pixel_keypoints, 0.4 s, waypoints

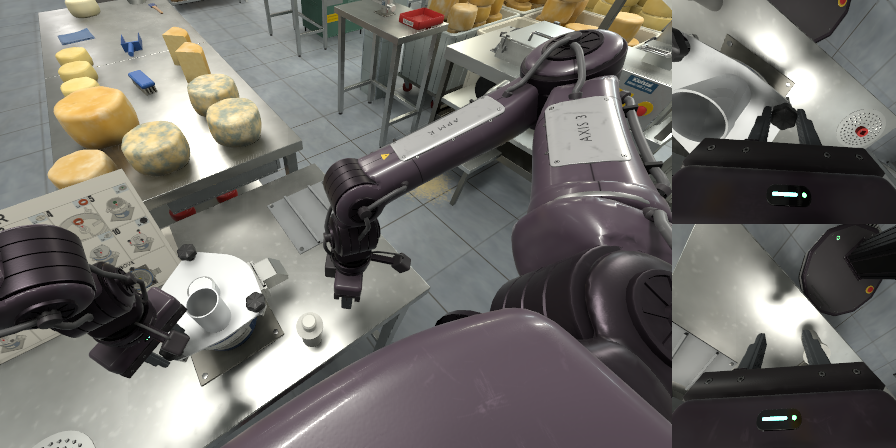R 25 139 611, -1 61 79, -12 78 -61, 52. L -281 213 497, 0 61 79, -45 71 -55, 35. Base. Camera 709, 0 -61 -79

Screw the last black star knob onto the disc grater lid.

R512553500512574500509621500 L299648505320709500352658508 B501500500
